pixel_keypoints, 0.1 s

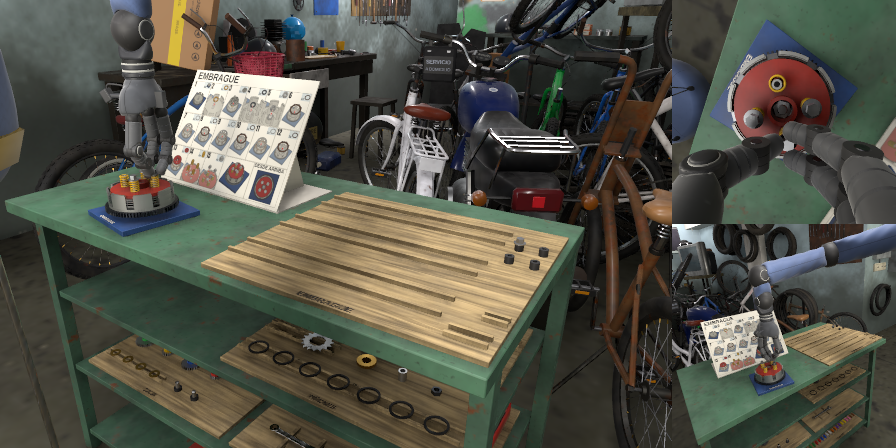R -380 -119 1083, 0 93 38, 25 -37 90, 0, tips 0 -12 176, 15 8 177, -15 10 177. Base. Camera 403, 0 -93 -37

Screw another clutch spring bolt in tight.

R309327501313416498319412503t500497500i500503500m500503500
